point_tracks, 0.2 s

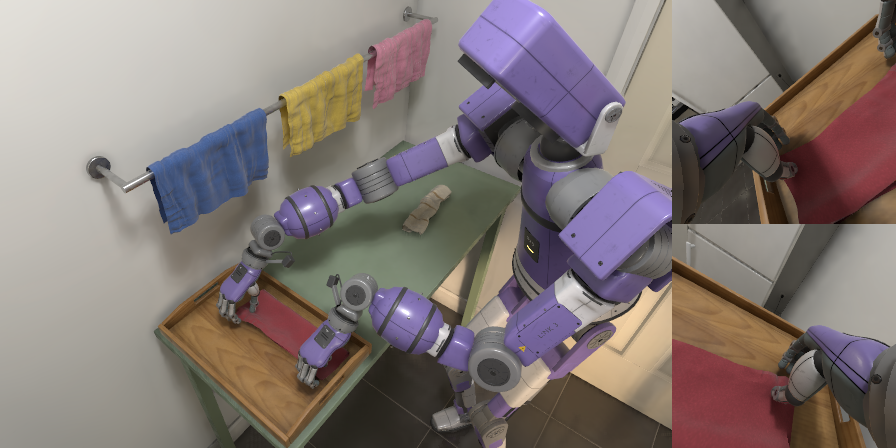R -228 222 1143, 1 78 63, -75 42 -51, 30, tips 15 24 124, 21 69 125, 4 69 125, -12 70 121. L -44 322 1027, -2 76 65, 75 -42 51, 31, tips 15 -24 125, 21 -69 125, 4 -69 125, -12 -69 121. Base. Camera 972, -2 -74 -68
0: (236.4, 278.3, 1.067)
1: (251.8, 307.0, 1.155)
2: (234.7, 317.4, 1.130)
3: (0.015, 0.024, 0.124)
4: (0.021, 0.069, 0.125)
5: (0.004, 0.069, 0.125)
6: (-0.012, 0.070, 0.121)
10: (314.9, 335.1, 0.949)
11: (323.9, 360.8, 1.040)
12: (306.3, 373.9, 1.014)
13: (0.015, -0.024, 0.125)
14: (0.021, -0.069, 0.125)
15: (0.004, -0.069, 0.125)
16: (-0.012, -0.069, 0.121)
base: (0.000, 0.000, 0.000)

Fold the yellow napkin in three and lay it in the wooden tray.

0: (235.4, 274.8, 1.058)
1: (251.0, 304.0, 1.147)
2: (233.6, 314.5, 1.121)
3: (0.015, 0.025, 0.124)
4: (0.021, 0.069, 0.126)
5: (0.004, 0.069, 0.126)
10: (314.3, 331.6, 0.940)
11: (323.3, 357.9, 1.031)
12: (305.9, 370.9, 1.005)
14: (0.021, -0.070, 0.125)
15: (0.004, -0.070, 0.125)
16: (-0.013, -0.069, 0.122)
